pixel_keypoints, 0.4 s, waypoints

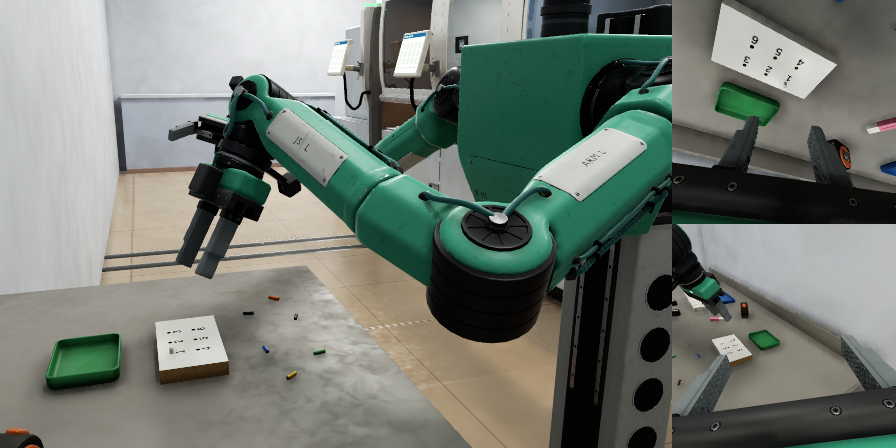R -241 -146 1086, -31 33 -89, -93 -30 21, 110. L -172 46 737, -40 91 -10, 60 18 -78, 50. Camera 350, 0 -97 -24

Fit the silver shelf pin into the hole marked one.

done
